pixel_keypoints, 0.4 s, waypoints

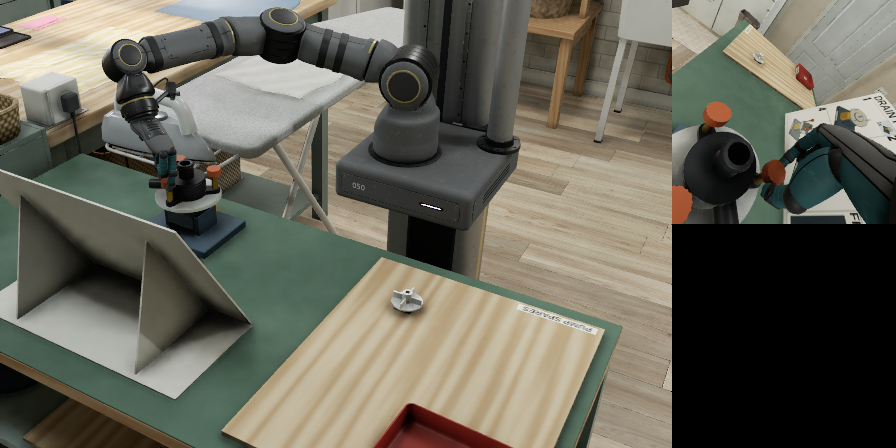R -303 -78 1383, -3 84 54, 55 47 -69, 14, tips 14 22 104, 12 59 106, 6 37 52. Base. Camera 811, 1 -85 -53

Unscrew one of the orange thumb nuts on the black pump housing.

R323341501337426503325440498t499498500i500503500m500500505 B500500500
